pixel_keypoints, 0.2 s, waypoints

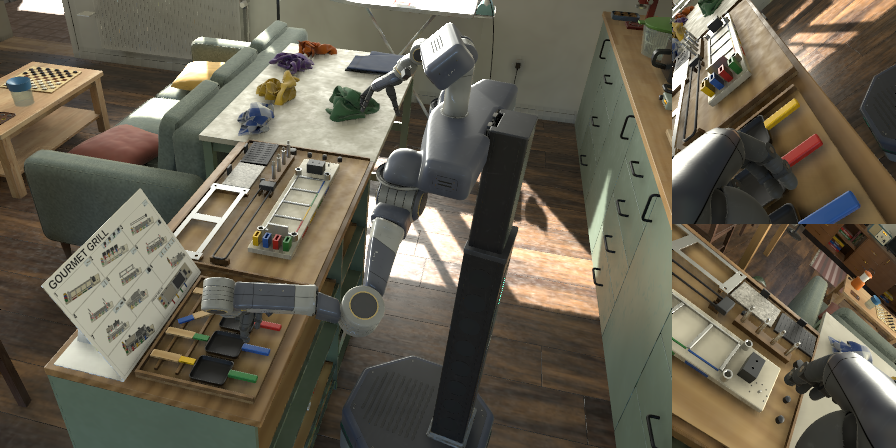R 147 -378 2023, -2 82 58, -97 -16 20, 96, tips 15 -12 123, 21 106 124, 4 106 125, -13 107 122, -28 104 102. L -208 258 1473, -2 82 58, -24 55 -80, 34, tips 15 -22 124, 24 -70 126, 6 -71 125, -10 -40 66, -22 -39 60. Base. Camera 1154, 3 -82 -58

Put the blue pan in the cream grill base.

R545278500560333500526326500 L411616514410680515417660511t500499500i500503500m500501500r500500500l500500500 B500500500
